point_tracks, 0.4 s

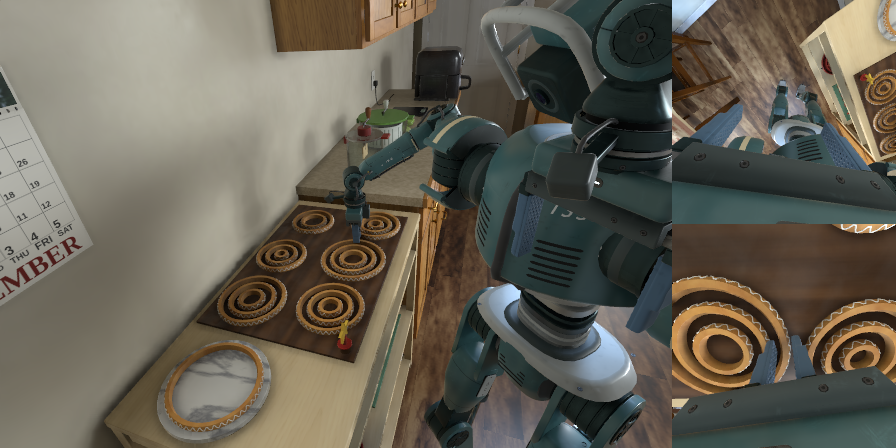R 68 41 1210, 8 85 53, 15 -53 83, 22. L 228 49 352, 7 85 53, -43 -45 78, 110. Base. Camera 715, -7 -85 -53
0: (353.9, 203.4, 1.147)
1: (355.2, 239.1, 1.192)
2: (356.5, 231.9, 1.227)
10: (615.3, 155.8, 0.289)
11: (518.2, 240.9, 0.403)
12: (648.4, 318.9, 0.302)
base: (0.000, 0.000, 0.000)

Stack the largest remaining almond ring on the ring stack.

0: (354.1, 208.2, 1.156)
1: (355.3, 243.4, 1.202)
2: (356.6, 236.1, 1.237)
10: (615.1, 155.8, 0.289)
11: (518.1, 240.9, 0.403)
12: (648.3, 318.9, 0.302)
